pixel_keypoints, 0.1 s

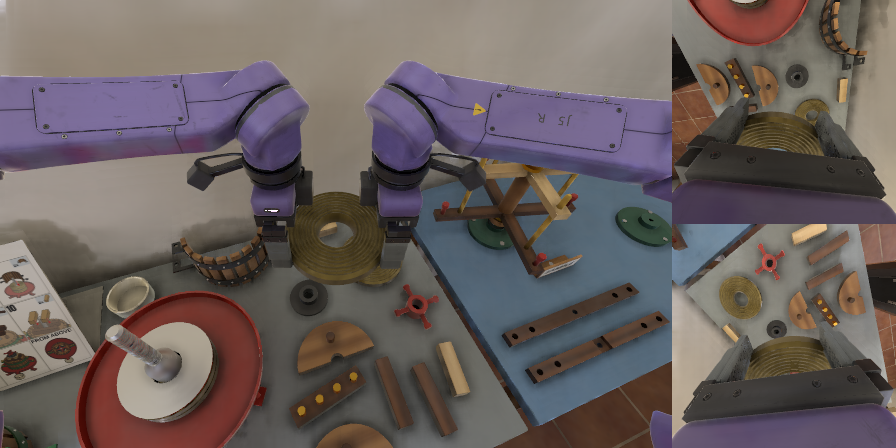R 78 13 495, 1 62 79, 1 79 -62, 94. L -77 12 496, -2 61 79, 0 -79 61, 94. Base. Head 0 52. Camera 760, 0 -62 -79

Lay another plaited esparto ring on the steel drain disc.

R558425496544469497551559498 L440423496454468497448557496 B500500507 E500499
